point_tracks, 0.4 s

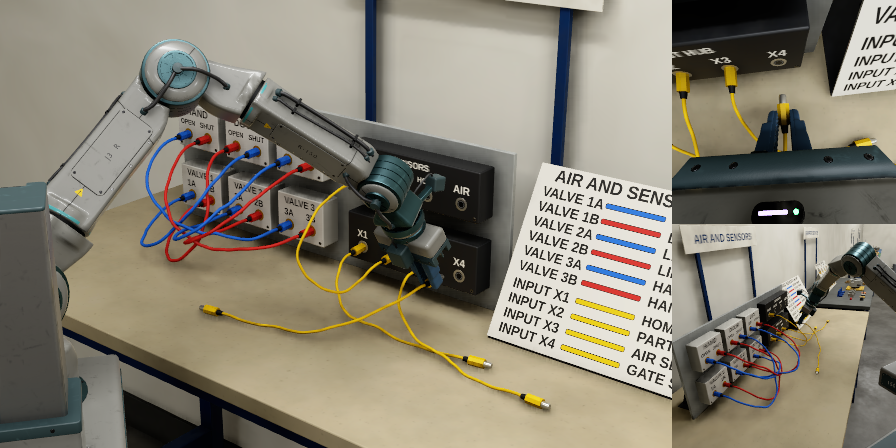R 154 89 1838, 35 67 65, 74 22 -63, 14. Base. Camera 847, -1 -93 -36
0: (406.0, 228.5, 1.760)
1: (420.8, 274.7, 1.849)
2: (437.0, 279.9, 1.828)
base: (0.000, 0.000, 0.000)

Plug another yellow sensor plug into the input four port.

0: (417.2, 233.6, 1.784)
1: (433.4, 279.9, 1.869)
2: (443.3, 282.9, 1.857)
